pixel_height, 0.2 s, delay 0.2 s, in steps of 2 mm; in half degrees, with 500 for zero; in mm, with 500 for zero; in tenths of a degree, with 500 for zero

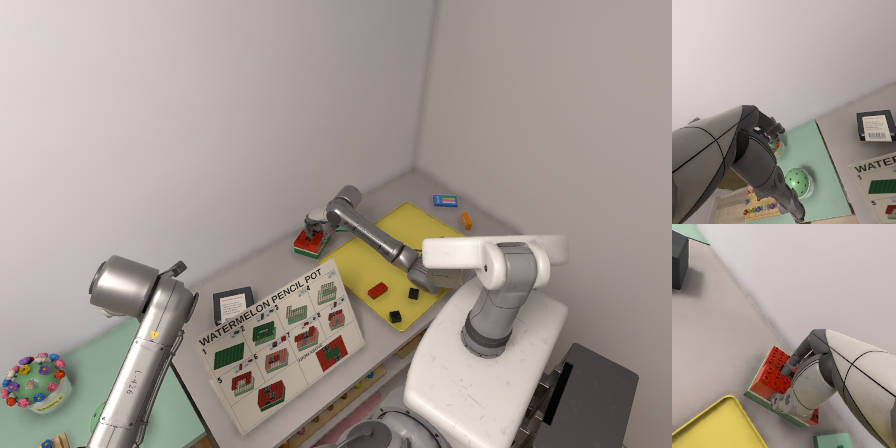R -80 1040 1048, -2 100 0, -91 -2 41, 17, tips 15 28 134, 16 72 135, 7 49 68, -11 47 60. L -391 676 458, 0 100 0, 79 0 -62, 104, tips 9 10 133, 25 -112 135, 6 -113 135, -11 -113 131. Base. Camera 1913, -1 68 73, 100 1 0

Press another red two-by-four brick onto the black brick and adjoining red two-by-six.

R316237438500500500504t499497500i500504500m500500500r500499500 L139319619500500500500 B500500500
